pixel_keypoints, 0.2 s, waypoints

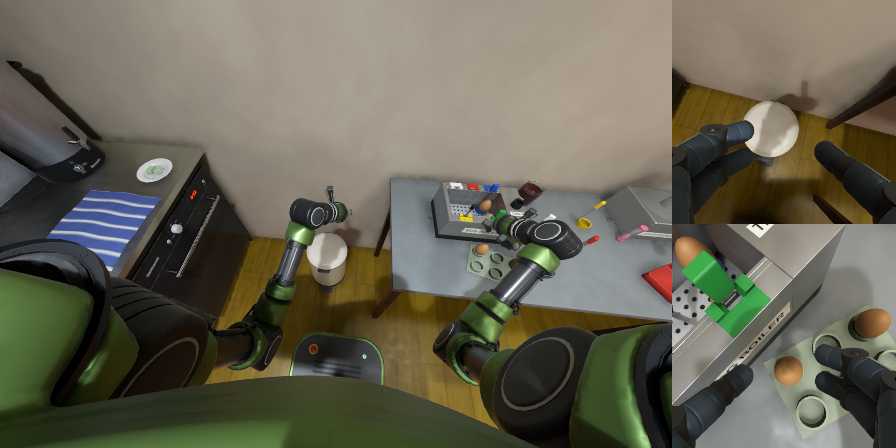R 554 40 766, 35 21 91, 65 64 -40, 47, tips 0 -33 145, 12 32 147, -12 31 147. L -11 -40 825, -3 -3 100, 100 -5 3, 46, tips 0 32 145, 12 -31 146, -12 -31 146. Base. Camera 808, 0 -53 -85

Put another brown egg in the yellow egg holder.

R660522573640519565659540563t500500500i500500500m500500500 L497482500t500500500i500500500m500500500 B500500500
